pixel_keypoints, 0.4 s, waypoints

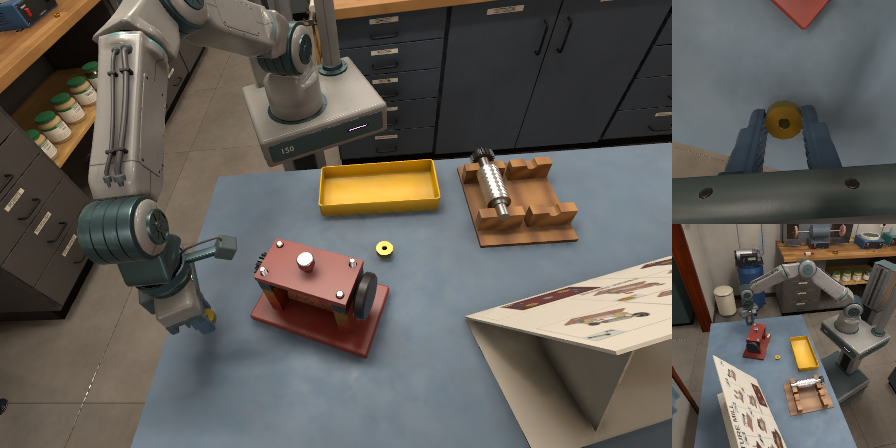R -208 147 575, 11 63 77, 40 68 -61, 27. Camera 548, -12 -62 -77

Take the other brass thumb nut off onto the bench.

R340591534372629525376662532
